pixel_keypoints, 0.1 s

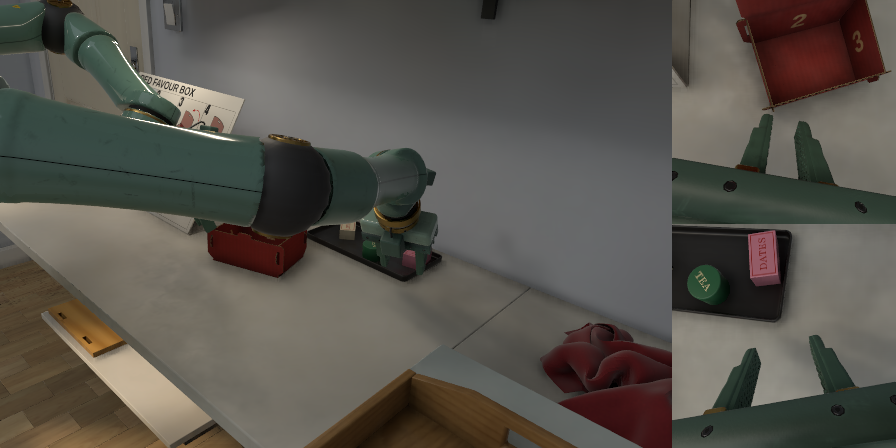R 113 65 912, 15 62 77, 92 20 -34, 52. L -234 -5 959, 26 76 60, 60 36 -71, 24. Base. Camera 478, 6 -92 -39

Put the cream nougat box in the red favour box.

L339411500 B502496512
